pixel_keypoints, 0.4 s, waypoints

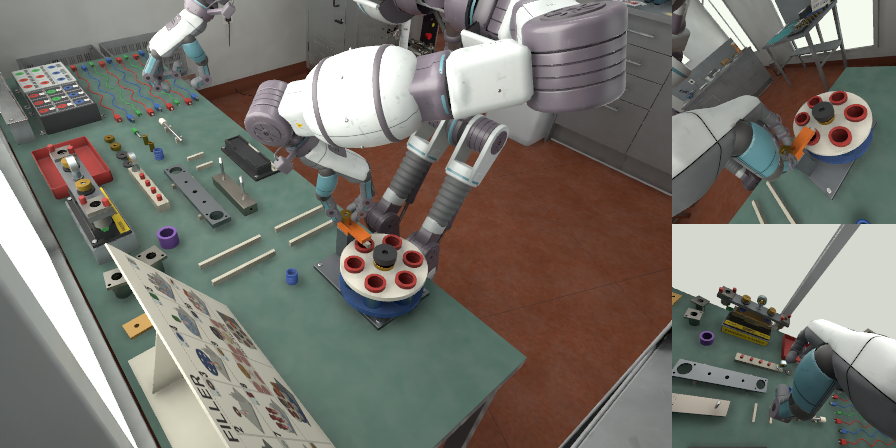R -356 -309 1028, -3 74 67, -92 24 -32, 26, tips 24 26 134, 25 90 136, 9 54 93. L 19 -25 897, 2 73 68, -98 15 -13, 15, tips 29 -40 152, 34 -77 154, 8 -74 154. Base. Camera 710, 3 -74 -67

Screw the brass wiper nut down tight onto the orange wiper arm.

R335219499355297498338300500t500500500i500501499m500500500 L509405502504480503513480497t488472488i498513495m501512494 B500500500
